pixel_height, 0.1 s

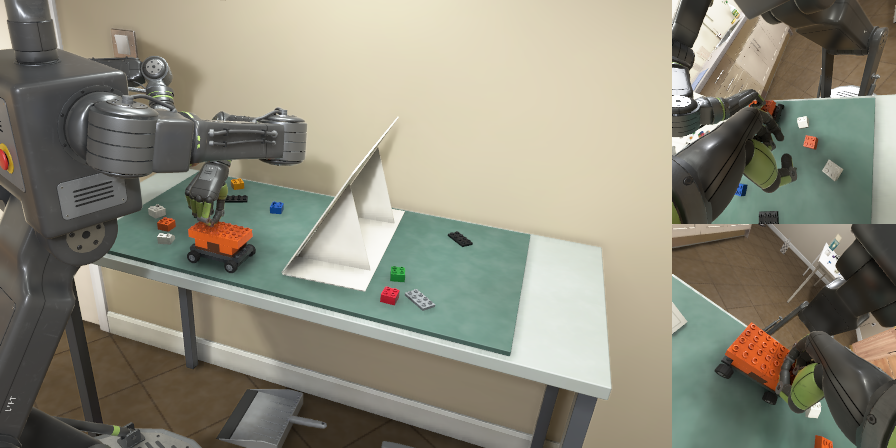R -255 606 1167, 1 100 0, -35 0 -94, 0, tips 18 41 105, 20 51 106, 7 43 69, -10 40 61, -21 39 55. L -410 523 1336, -1 100 0, -35 0 94, 12, tips 18 -28 106, 18 -66 107, 7 -44 74, -10 -40 66, -21 -39 60. Base. Camera 693, 2 45 89, 100 -4 0

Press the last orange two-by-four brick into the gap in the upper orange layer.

R213225085t501505497i501496498m500500498r500500498l501500499 L161161170500500500501t500500500i500500500m500500500r500500499l500500500 B500500500
